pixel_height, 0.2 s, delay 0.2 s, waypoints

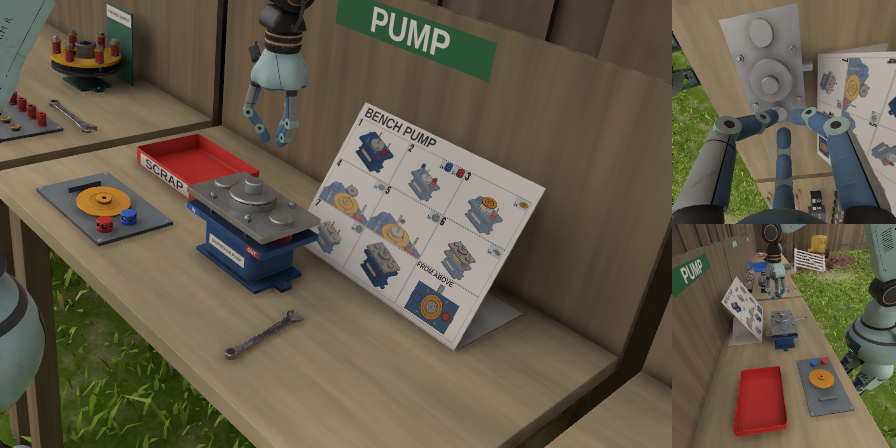R -44 498 1213, 0 100 0, 100 0 6, 16, tips 0 -16 146, 14 8 146, -14 8 146. Base. Camera 758, 6 48 88, 99 -12 0

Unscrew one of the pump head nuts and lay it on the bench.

R282149235501589500501t500500499i500500500m500500500 B499500500
